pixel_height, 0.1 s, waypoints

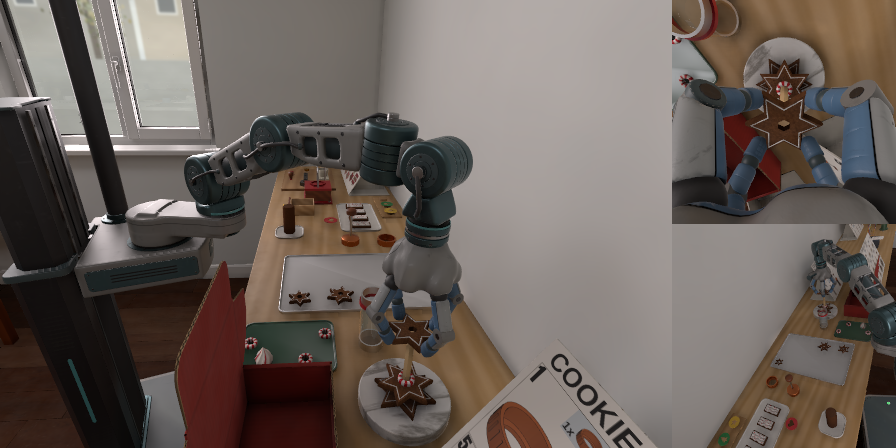R 128 373 424, 0 100 0, 34 0 -94, 63, tips 0 -41 157, 41 0 157, 0 41 157, -41 0 157. Base. Camera 540, 1 42 91, 100 -2 0

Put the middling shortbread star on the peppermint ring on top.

R411334153501499500485t500501500i495500498m500495499r504500499 B500500500
